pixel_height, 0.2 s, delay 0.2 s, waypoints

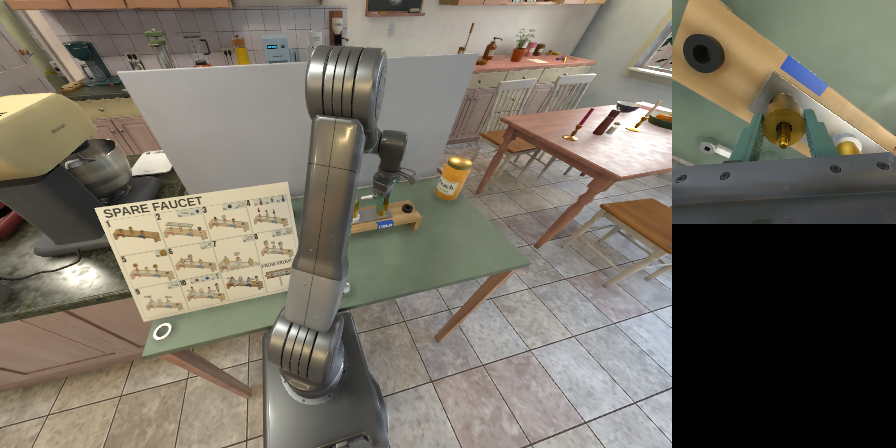R 170 533 623, 0 100 0, -59 0 -81, 41. Base. Head -14 46. Camera 662, 0 72 70, 100 0 0

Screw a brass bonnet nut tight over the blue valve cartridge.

R382203129500556501490 B499500500 E497500
